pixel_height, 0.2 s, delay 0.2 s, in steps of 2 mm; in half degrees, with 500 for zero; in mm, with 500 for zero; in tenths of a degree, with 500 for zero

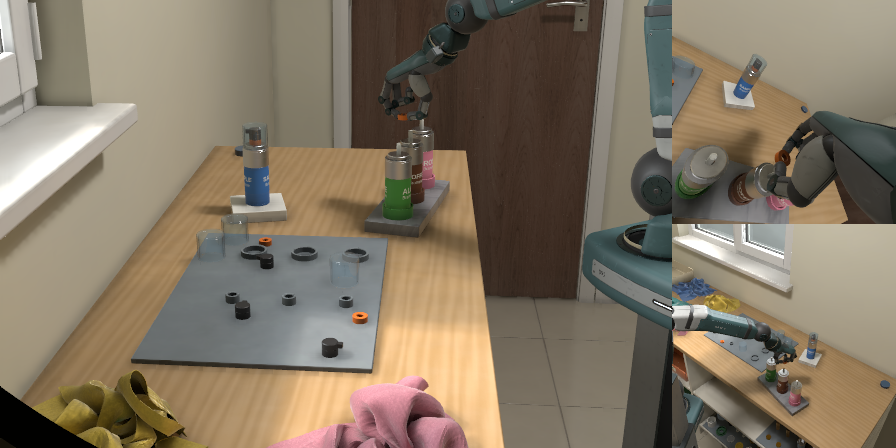R 122 433 1672, -1 100 0, -77 -1 63, 8, tips 18 31 106, 18 62 108, 6 45 63. Base. Camera 1411, 0 35 94, 100 1 0

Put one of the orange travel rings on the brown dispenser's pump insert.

R410126483501502499492t500503499i500496498m500500500 B500500500
